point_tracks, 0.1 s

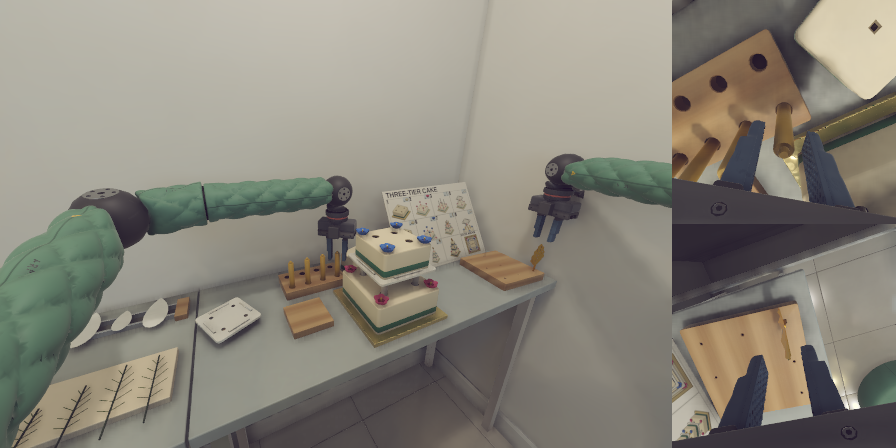R 661 37 791, 0 94 35, 34 33 -88, 30. L 4 101 788, 0 94 35, 97 9 -25, 34. Base. Head 4 20. Camera 468, 0 -94 -35
0: (554.7, 198.1, 0.749)
1: (534.8, 231.9, 0.813)
2: (552.0, 237.8, 0.769)
10: (336.3, 219.0, 0.746)
11: (344.6, 255.8, 0.781)
12: (328.1, 253.8, 0.794)
base: (0.000, 0.000, 0.000)
head: (0.076, 0.346)

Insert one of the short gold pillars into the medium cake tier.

0: (554.6, 198.1, 0.749)
1: (534.7, 231.9, 0.814)
2: (551.9, 237.8, 0.769)
10: (336.3, 219.2, 0.746)
11: (341.1, 255.5, 0.784)
12: (331.6, 254.4, 0.792)
